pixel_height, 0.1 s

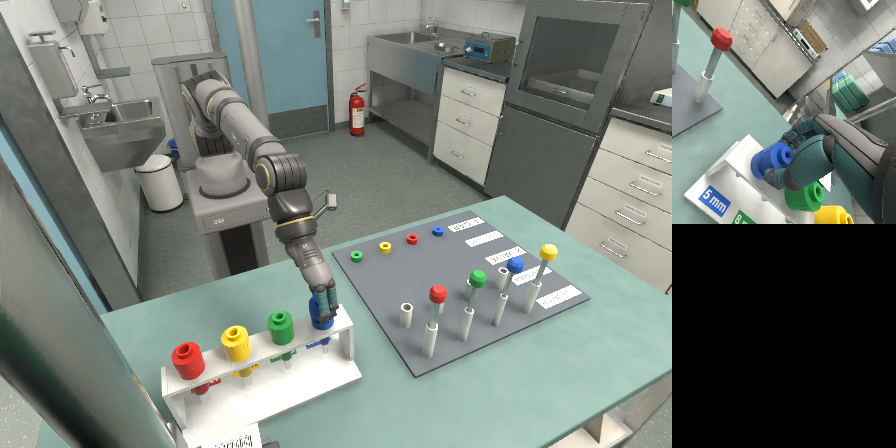R -38 441 400, 0 100 0, 39 0 -92, 32, tips 13 18 104, 18 62 105, 4 62 105. Base. Camera 595, -2 58 82, 100 3 0

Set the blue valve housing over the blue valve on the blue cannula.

R321307146500500500485t500513497i500492498m500496499
